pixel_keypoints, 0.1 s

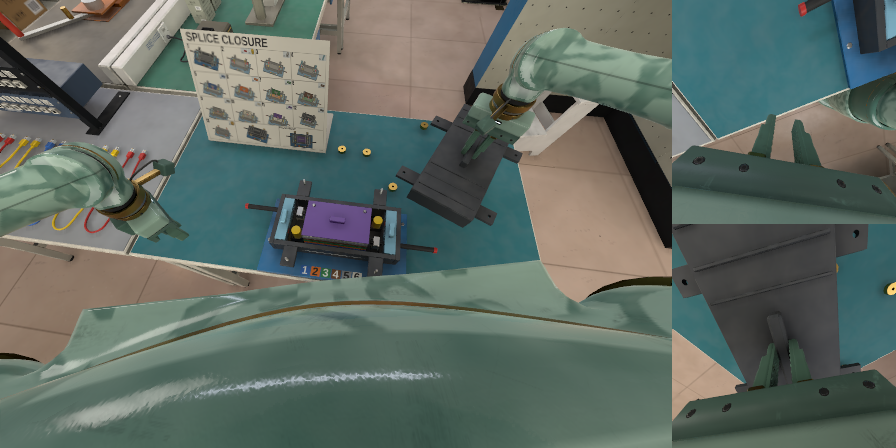R 334 -181 553, 0 39 92, -83 -51 22, 16. L -357 14 505, 1 40 92, 72 63 -28, 24. Base. Camera 614, 0 -40 -92

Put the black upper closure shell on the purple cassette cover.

R648337478620402484614396480 L297470499347517499337499499
